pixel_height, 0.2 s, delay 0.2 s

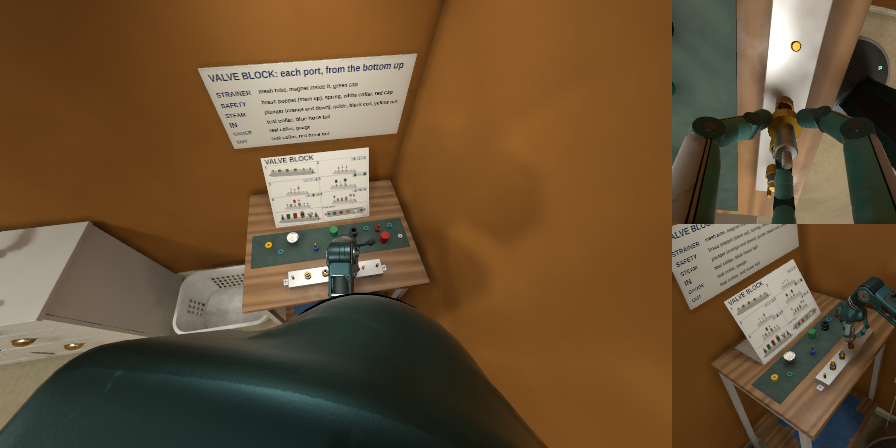R 28 750 313, 0 100 0, -21 0 -98, 29, tips 0 -22 152, 20 12 152, -19 11 152. Base. Head 20 57. Camera 844, 0 84 54, 100 0 0

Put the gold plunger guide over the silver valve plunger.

R343264090497500500486t500510496i488493494m513493494 B500500500
